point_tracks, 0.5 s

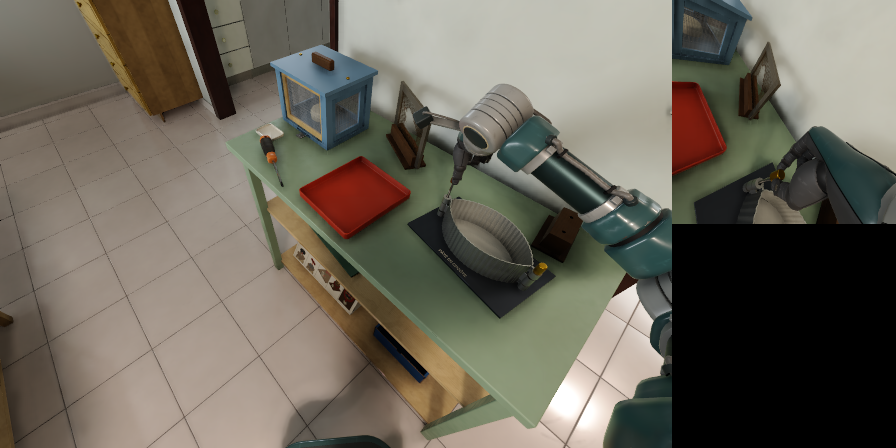R 260 -108 640, 5 63 78, 37 -74 57, 5, tips 15 31 124, 16 56 126, 7 45 63, -10 43 56, -22 41 51. Base. Camera 563, 0 -63 -78
0: (473.6, 123.2, 0.546)
1: (455.4, 176.5, 0.633)
2: (457.0, 169.2, 0.647)
3: (0.015, 0.031, 0.124)
4: (0.016, 0.056, 0.126)
5: (0.007, 0.045, 0.063)
6: (-0.010, 0.043, 0.056)
7: (-0.022, 0.041, 0.051)
base: (0.000, 0.000, 0.000)

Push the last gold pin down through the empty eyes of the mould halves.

0: (471.1, 129.3, 0.556)
1: (453.7, 180.2, 0.644)
2: (455.0, 174.2, 0.655)
3: (0.017, 0.044, 0.120)
4: (0.018, 0.043, 0.121)
5: (0.007, 0.045, 0.062)
6: (-0.010, 0.042, 0.056)
